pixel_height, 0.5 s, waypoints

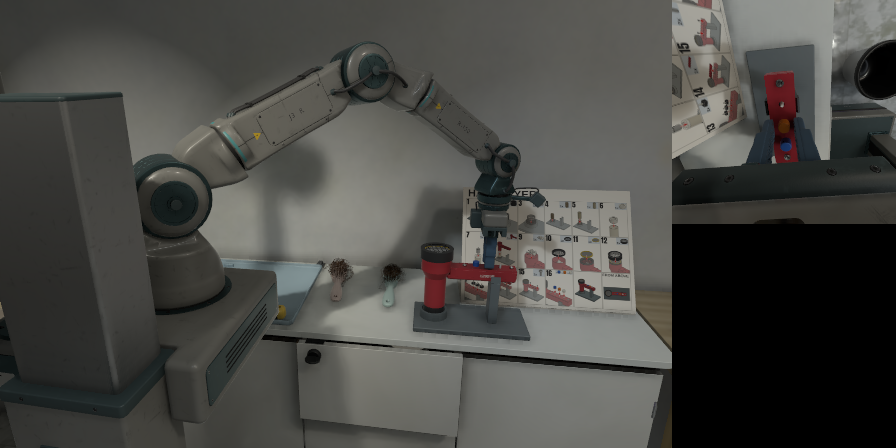R 330 399 966, 0 100 0, -19 0 -98, 23. Base. Camera 557, -1 31 95, 100 2 0

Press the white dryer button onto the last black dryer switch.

R481244192499502500499 B500500500
